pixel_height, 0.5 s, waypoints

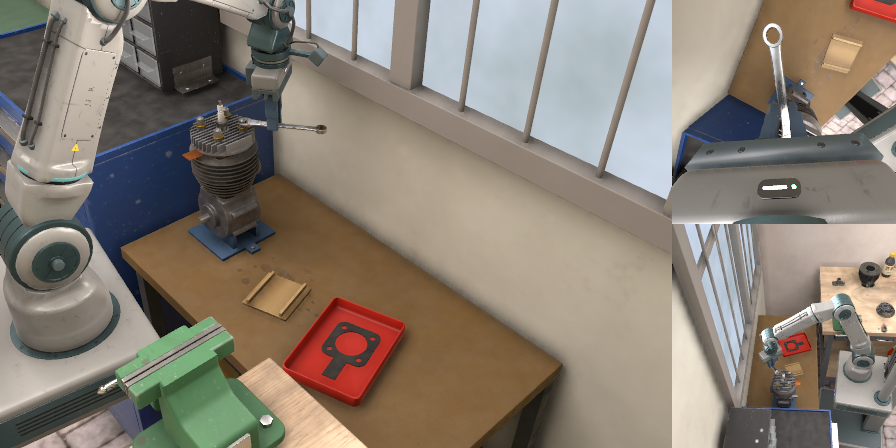R -104 665 1165, 0 100 2, -18 2 -98, 13. Base. Camera 943, 1 61 79, 100 -2 0

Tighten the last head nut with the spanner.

R267128278498546501487 B500500500
